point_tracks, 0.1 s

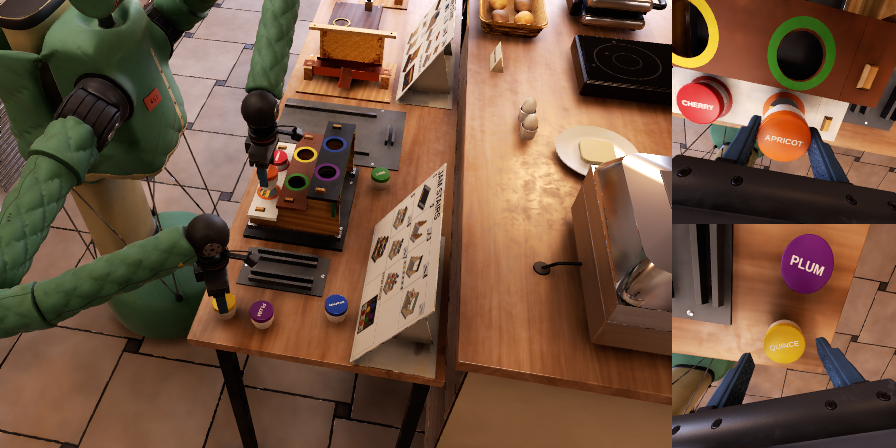R -264 161 1286, -2 66 75, 22 73 -64, 75. L -180 -130 1456, -1 66 75, -19 73 -65, 54. Base. Camera 1150, 2 -66 -75
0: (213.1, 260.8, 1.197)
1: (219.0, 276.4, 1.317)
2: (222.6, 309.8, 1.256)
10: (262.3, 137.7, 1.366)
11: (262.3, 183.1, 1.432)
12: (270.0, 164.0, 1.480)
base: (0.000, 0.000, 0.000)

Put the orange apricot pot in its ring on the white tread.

0: (213.1, 260.9, 1.197)
1: (219.0, 276.5, 1.317)
2: (222.6, 309.9, 1.256)
10: (262.6, 140.8, 1.374)
11: (262.8, 185.1, 1.442)
12: (269.9, 167.5, 1.486)
